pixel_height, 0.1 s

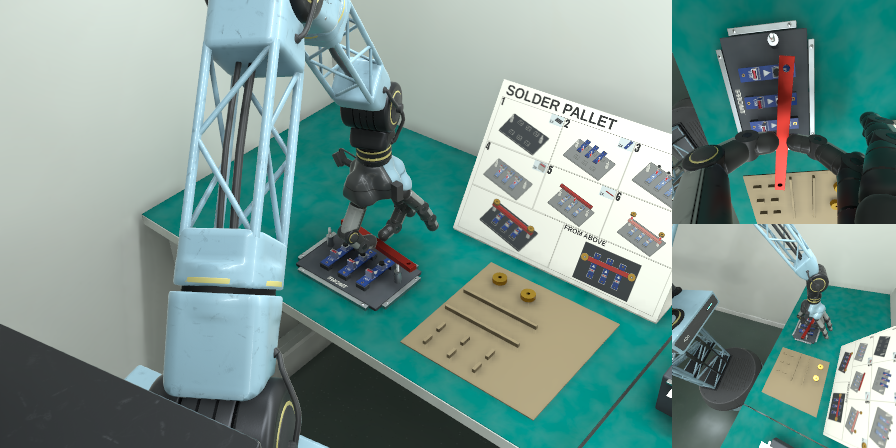R 14 948 1188, 0 100 -1, 78 1 62, 8, tips 0 -18 158, 30 105 171, 0 13 161, -30 105 171. Camera 1022, -4 61 79, 100 6 0

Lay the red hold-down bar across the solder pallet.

R362234070500485501492t500503498i500500500m500496498r500501499
